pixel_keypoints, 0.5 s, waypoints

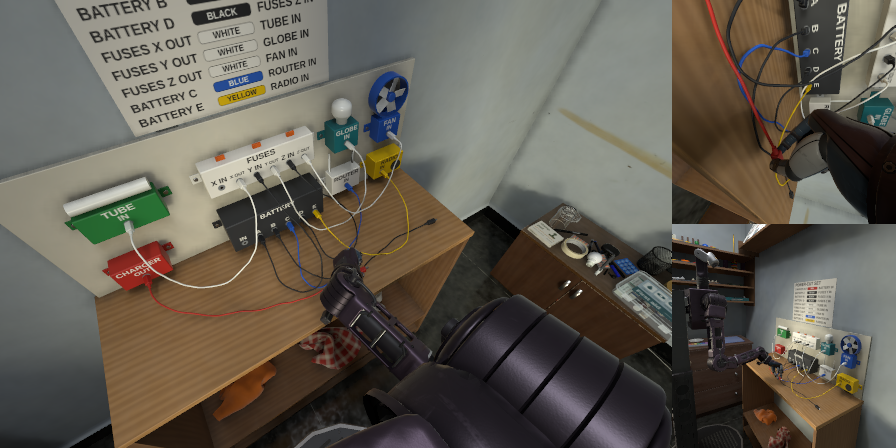R 54 115 748, 56 25 79, -48 -67 56, 2, tips 13 28 105, 14 48 105, 5 37 57, -8 34 51, -17 33 47. Base. Head -37 50. Camera 1499, 0 -64 -77

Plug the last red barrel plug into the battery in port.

R467573392492568437487564428t501512496i502489496m500500498r500502497l500502497
